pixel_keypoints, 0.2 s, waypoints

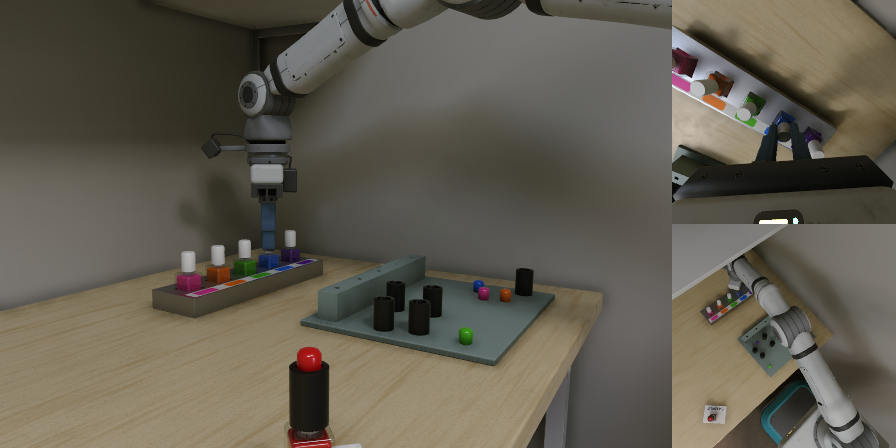R -106 26 910, 0 99 14, -8 -14 99, 17. Camera 225, 1 -99 -14

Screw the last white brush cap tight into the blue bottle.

R431412502427528506437523498
